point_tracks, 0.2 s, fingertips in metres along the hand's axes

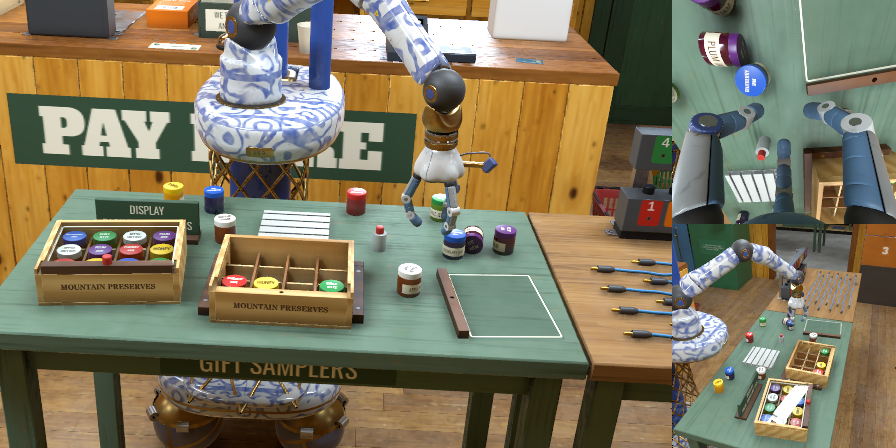R 188 -7 1578, 0 90 44, -60 35 -72, 52, tips 0 -34 146, 30 17 147, -29 17 147. Base. Camera 760, 4 -90 -43
0: (438.9, 159.4, 1.526)
1: (445.1, 212.6, 1.604)
2: (425.3, 225.9, 1.552)
3 thumb: (0.000, -0.034, 0.146)
4 index: (0.030, 0.017, 0.147)
5 middle: (-0.029, 0.017, 0.147)
base: (0.000, 0.000, 0.000)

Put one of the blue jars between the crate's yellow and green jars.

0: (456.2, 155.1, 1.553)
1: (454.7, 206.5, 1.636)
2: (445.3, 221.4, 1.576)
3 thumb: (0.000, -0.034, 0.147)
